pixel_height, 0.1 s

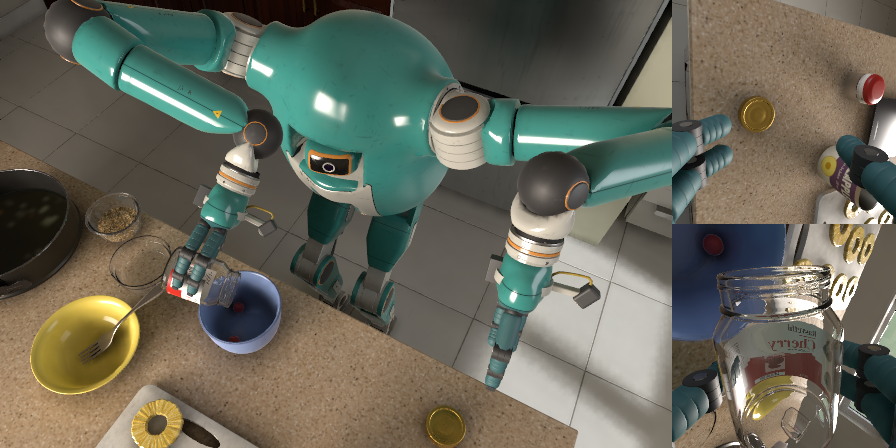R -218 671 401, -43 62 -65, -1 -73 -69, 62, tips 0 -42 145, 12 38 146, -12 38 146. L 203 630 256, -13 87 -49, -40 -49 -77, 72, tips 0 45 146, 12 -44 147, -12 -44 147. Camera 816, -1 80 60, 100 1 0

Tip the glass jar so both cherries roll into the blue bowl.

R190274147495500482485t500525495i500479496m500479496 L497363180506486506501t500500500i500500500m500500500
